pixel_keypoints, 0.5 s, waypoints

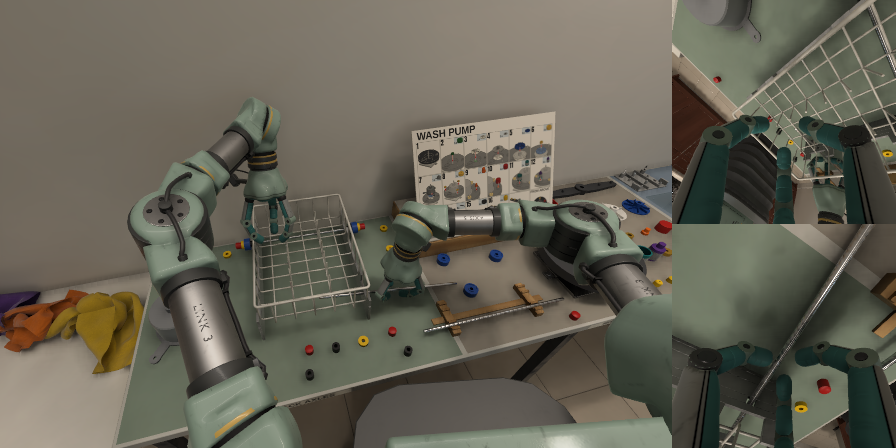R 143 173 798, -8 73 67, 22 67 -71, 28, tips 0 -22 133, 19 11 133, -19 11 133. L -142 21 706, 4 92 40, -4 -40 92, 40, tips 0 28 147, 24 -14 147, -24 -14 147. Base. Camera 1571, -2 -72 -69

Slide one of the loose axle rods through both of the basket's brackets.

R579540481564579480570598486t500501500i500500500m500500500 L429435500438504504434523496i500500500m500500500 B500500500
